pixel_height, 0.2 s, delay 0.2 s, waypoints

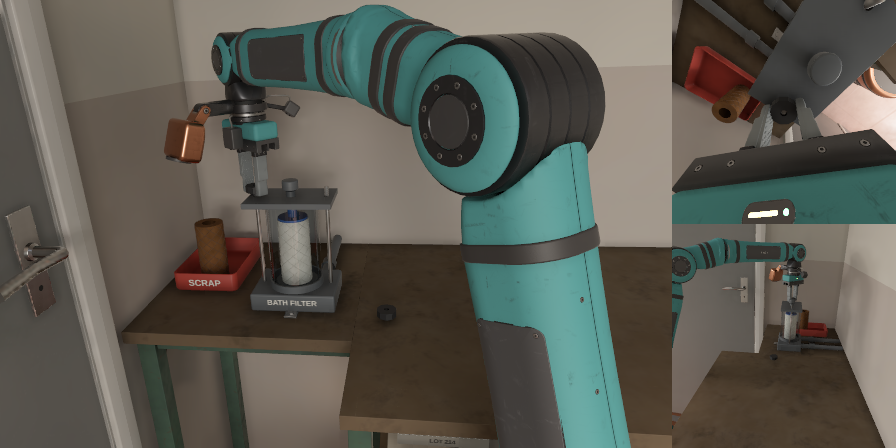R -158 242 868, 0 100 0, 67 0 -74, 32. Camera 469, -1 35 94, 100 4 0

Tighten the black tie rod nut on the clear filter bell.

R254185228500606500468
